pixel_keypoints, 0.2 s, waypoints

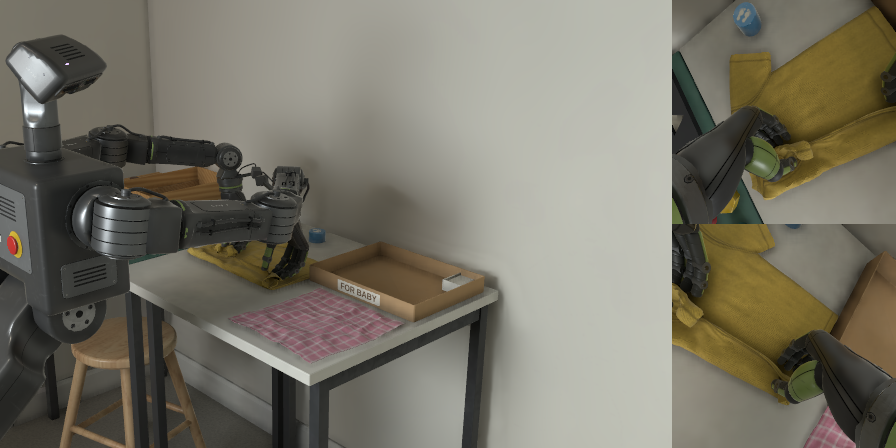R -151 103 1995, -49 87 -2, 58 34 74, 24, tips 15 27 125, 21 67 126, 4 65 126, -13 66 122, -28 68 109. L -263 53 2137, -32 92 -21, -57 -37 -73, 28, tips 15 -25 124, 22 -67 125, 4 -68 125, -13 -69 122, -28 -70 110. Base. Camera 753, 2 -95 -31

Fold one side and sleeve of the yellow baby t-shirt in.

R460496499429559500443567503t500497500i500502500m500505499r500503499l501504499 L412463500389524500404535503t500504500i499495500m500497500r501497499l501496499 B500500500
